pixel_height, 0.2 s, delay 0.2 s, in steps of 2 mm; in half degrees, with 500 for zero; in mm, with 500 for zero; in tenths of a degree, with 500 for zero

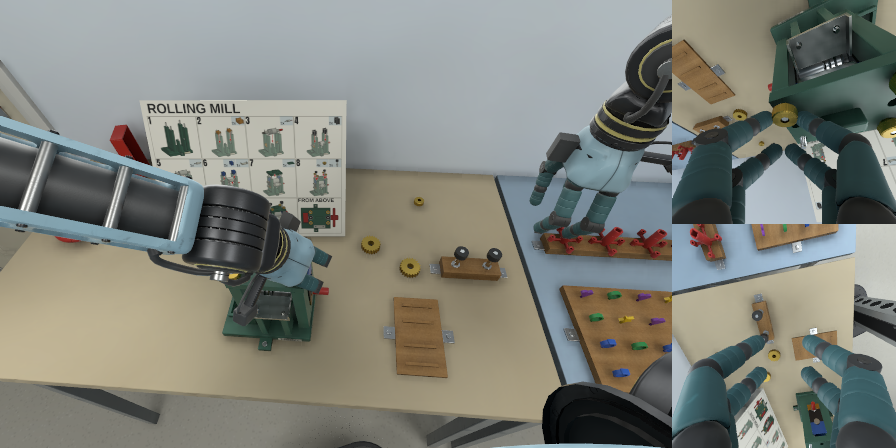R 306 357 302, -1 100 1, -24 0 -97, 36, tips 19 -26 131, 19 26 131, -19 26 131, -19 -26 131. L -53 434 267, 20 90 39, -89 0 46, 20, tips 19 19 131, 19 -18 131, -19 -9 129, -19 9 129. Base. Camera 1486, 0 78 62, 100 0 0

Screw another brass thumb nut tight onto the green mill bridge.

R553212564500500500501t500500500i500500500m500500500r500500500 L301263526500500500481t500465478i500548461m500542462r500458463
